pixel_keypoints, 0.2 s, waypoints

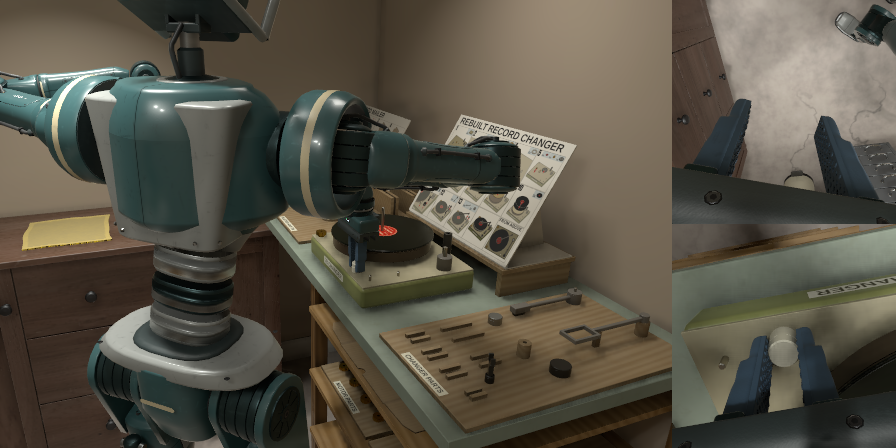R 46 88 1230, -1 94 35, -41 -32 85, 20. L -409 -121 1265, -1 94 35, 0 35 -94, 50. Base. Camera 583, 1 -94 -35

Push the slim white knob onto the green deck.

R521491504522569511518564497 L314340501315425501325413501 B500500500
